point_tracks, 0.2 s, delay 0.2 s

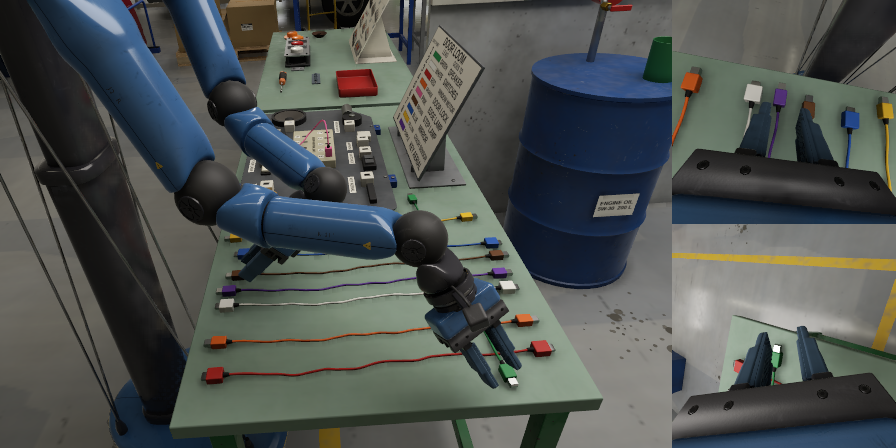R 230 203 672, 54 82 18, -81 56 -15, 32. L -166 82 911, -66 64 39, -5 -56 83, 32. Base. Camera 634, -4 -82 -56
0: (456.2, 299.5, 0.650)
1: (511.9, 355.8, 0.676)
2: (483.9, 378.2, 0.669)
10: (287.3, 225.7, 0.864)
11: (249.5, 257.3, 0.932)
12: (246.9, 274.6, 0.889)
base: (0.000, 0.000, 0.000)

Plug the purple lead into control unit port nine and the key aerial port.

0: (456.9, 300.1, 0.650)
1: (512.7, 356.4, 0.676)
2: (484.6, 378.9, 0.668)
10: (280.8, 238.8, 0.875)
11: (239.5, 266.6, 0.938)
12: (236.7, 284.2, 0.896)
